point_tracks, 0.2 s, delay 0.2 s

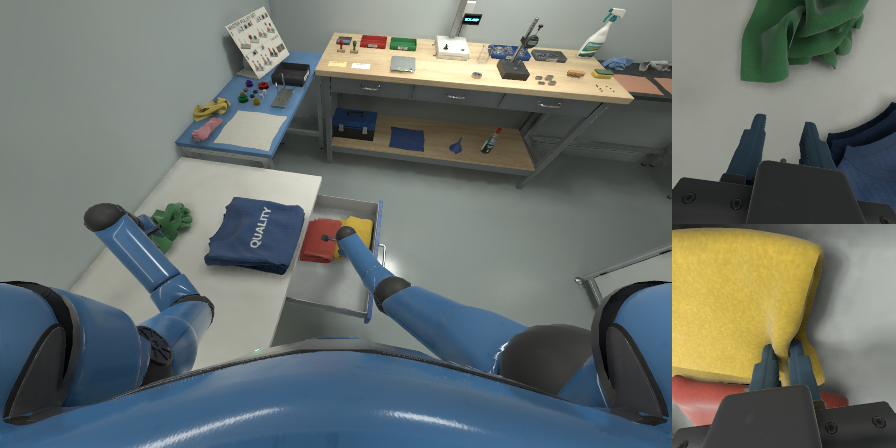R 41 125 1032, 2 36 93, -8 93 -36, 14. L -619 46 756, -26 27 93, 73 -57 37, 36. Base. Head 0 57. Camera 1632, 0 -54 -84
0: (344.5, 242.9, 0.920)
1: (344.2, 246.6, 1.038)
2: (343.7, 253.9, 1.025)
10: (130.6, 227.9, 0.644)
11: (160.1, 231.9, 0.766)
12: (142.7, 241.8, 0.745)
base: (0.000, 0.000, 0.000)
head: (0.000, 0.999)

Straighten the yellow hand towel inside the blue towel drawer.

0: (343.9, 244.0, 0.908)
1: (343.5, 247.1, 1.026)
2: (343.3, 253.2, 1.017)
10: (130.6, 227.8, 0.645)
11: (160.1, 231.8, 0.766)
12: (142.8, 241.7, 0.745)
head: (0.003, 1.000)
